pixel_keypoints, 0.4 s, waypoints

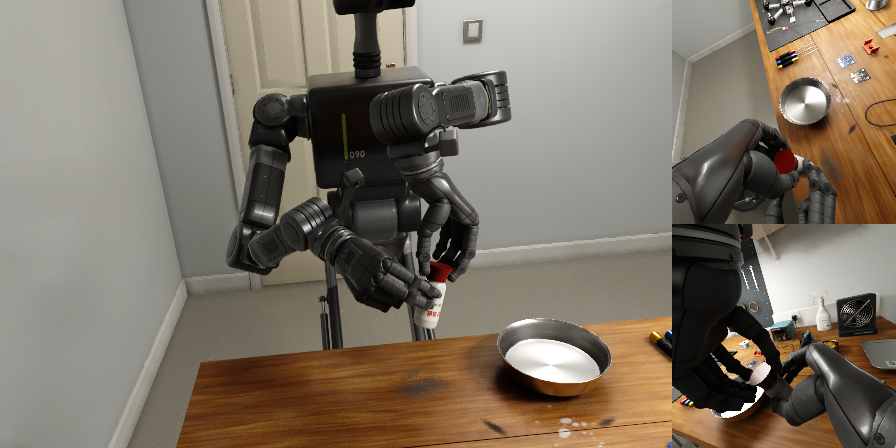R 130 99 769, 87 49 6, -2 15 -99, 26, tips 16 24 124, 23 66 125, 6 65 125, -10 43 56, -22 42 51. L 145 63 765, -24 96 15, -92 -17 -35, 29, tips 18 -26 125, 23 -69 126, 4 -71 125, -13 -64 122, -28 -66 109. Camera 518, -8 -92 -39

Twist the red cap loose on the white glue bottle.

R517541499588597490591606509t507536486i498484494m500486495r500499501l501499501 L623442499575554514624574485t497512500i499489499m500490500r500486500l500485500
